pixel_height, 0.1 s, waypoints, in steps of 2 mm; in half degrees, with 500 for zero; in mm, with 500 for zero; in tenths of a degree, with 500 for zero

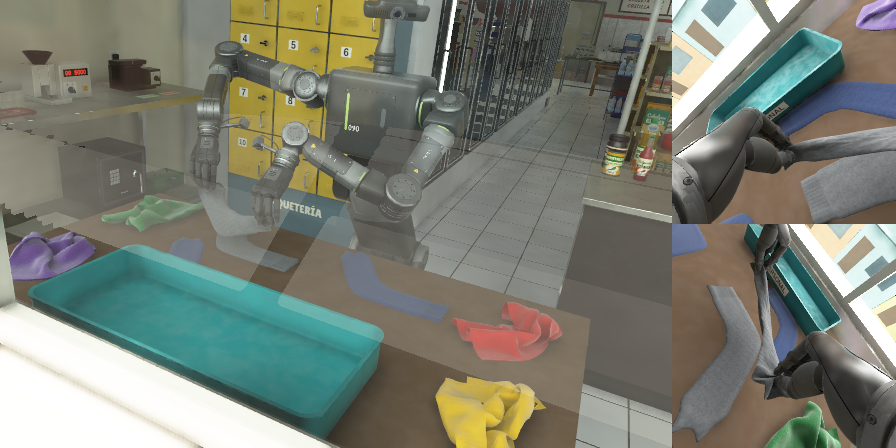R -317 519 1487, 1 100 -3, 9 -3 -100, 0, tips 13 37 124, 21 48 125, 3 49 126, -13 47 121, -28 49 110. L -138 521 1262, -1 100 -2, 46 2 89, 0, tips 16 -37 125, 21 -51 126, 8 -50 127, -12 -47 122, -27 -49 110. Base. Camera 1463, 3 38 92, 100 -9 0

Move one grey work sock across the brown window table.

R210188465501500500500t506537481i497480490m502489494r500501500l500500500 L262223465500500500500t504462480i498520490m497513493r500500500l500499500 B500500500
